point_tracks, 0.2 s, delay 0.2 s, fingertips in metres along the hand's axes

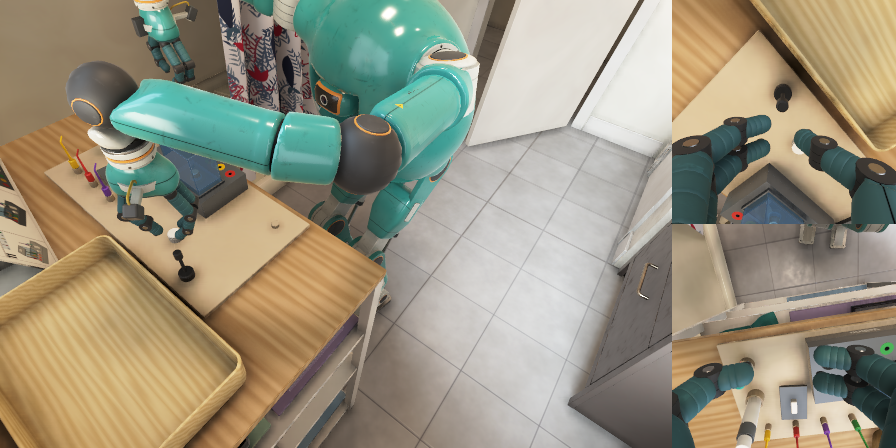R -352 -319 846, -3 65 76, 71 55 -44, 44, tips 0 -32 129, 12 30 130, -12 30 131. L -267 6 615, -3 64 77, -99 7 -10, 19, tips 0 17 144, 12 -19 145, -12 -19 145. Base. Camera 1451, 4 -65 -76
0: (156.2, 18.7, 0.754)
1: (166.1, 70.9, 0.860)
2: (181.6, 82.3, 0.832)
3 thumb: (0.000, -0.032, 0.129)
4 index: (0.012, 0.030, 0.130)
5 middle: (-0.012, 0.030, 0.131)
10: (139.9, 170.3, 0.523)
11: (153.7, 227.3, 0.613)
12: (179.3, 225.7, 0.617)
13 thumb: (0.000, 0.017, 0.144)
14 index: (0.012, -0.019, 0.145)
15 middle: (-0.012, -0.019, 0.145)
base: (0.000, 0.000, 0.000)

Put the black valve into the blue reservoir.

0: (156.2, 18.7, 0.754)
1: (166.1, 70.9, 0.860)
2: (181.5, 82.2, 0.832)
3 thumb: (0.000, -0.031, 0.129)
5 middle: (-0.012, 0.030, 0.130)
10: (143.9, 189.5, 0.534)
11: (153.9, 241.9, 0.625)
12: (184.1, 242.3, 0.627)
13 thumb: (0.000, 0.023, 0.146)
14 index: (0.012, -0.022, 0.147)
15 middle: (-0.012, -0.022, 0.147)
